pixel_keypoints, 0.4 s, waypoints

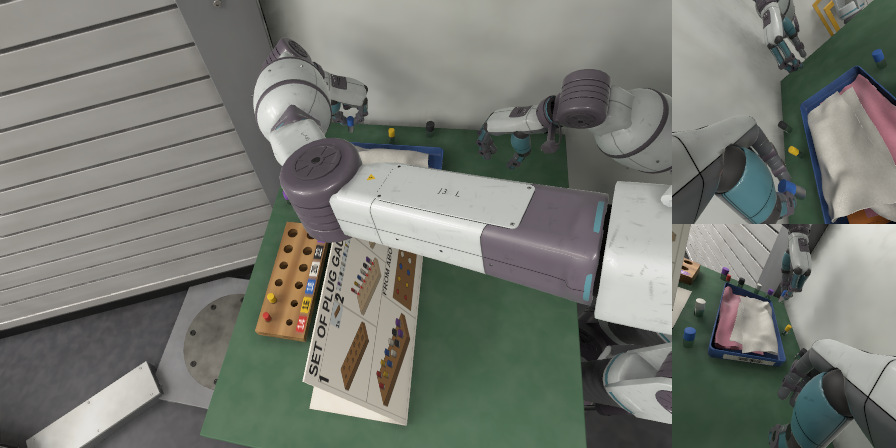R 384 -156 1053, 15 52 84, -74 -51 44, 36, tips 21 29 154, 30 86 154, 6 86 154. L 37 -271 1158, 12 30 95, -99 15 7, 2, tips 21 -41 152, 26 -72 155, 9 -55 78. Base. Camera 945, -14 -52 -84

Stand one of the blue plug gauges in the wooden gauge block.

R671344500673407500652391500t500500499i500500500m500500500 L469364438474402444480399445t503479493i502522491m500501500 B500500500
